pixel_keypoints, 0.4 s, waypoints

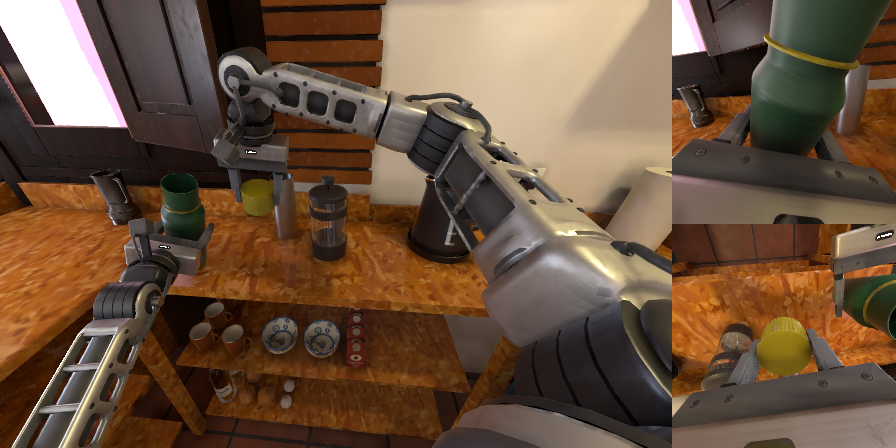R -153 -54 473, -14 73 67, -99 -7 -14, 61. L -321 2 525, -9 -55 83, 94 23 26, 73. Camera 415, 0 -86 -50

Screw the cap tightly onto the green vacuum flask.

R366299308396408380350410320 L326556500374506497333494501
